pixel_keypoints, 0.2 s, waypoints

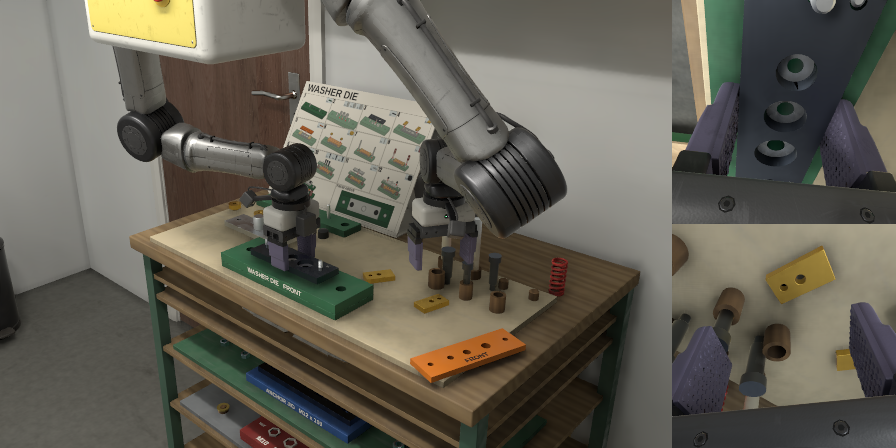R 181 56 1210, 2 92 40, -97 11 -22, 82. L -79 59 1304, 1 92 39, 69 -29 66, 56. Base. Camera 635, -1 -92 -39

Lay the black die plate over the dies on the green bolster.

R607450500 L454463502474541506439565499 B500500500
